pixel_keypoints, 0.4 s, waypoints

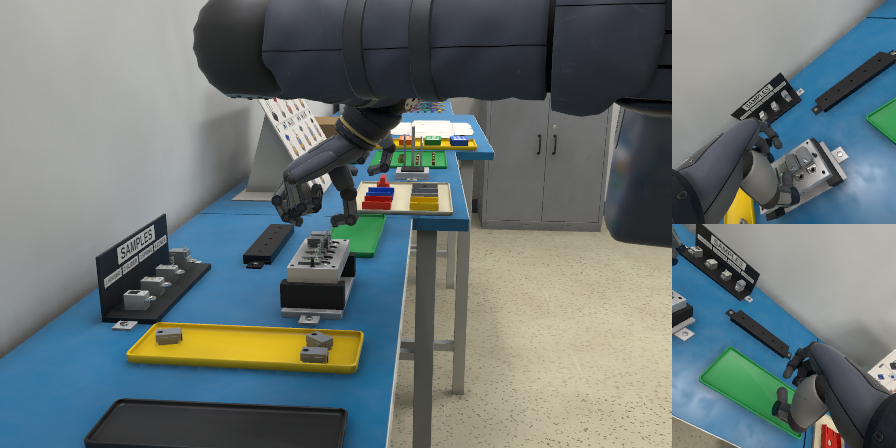R 46 -80 1168, 1 97 25, -99 -3 13, 6, tips 17 32 107, 18 62 108, 7 43 74, -10 40 66, -22 39 59. L -26 7 924, 2 96 27, 99 2 -15, 23, tips 17 -21 106, 17 -73 108, 7 -44 68, -10 -41 61, -22 -40 53. Base. Camera 331, -1 -97 -26

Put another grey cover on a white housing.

R526323499531428500519428499t500500499i500500500m500500500r500500500l501500499 L450379464468520451442512477t500500500i500500500m500500506r500500503l501501506 B500500500
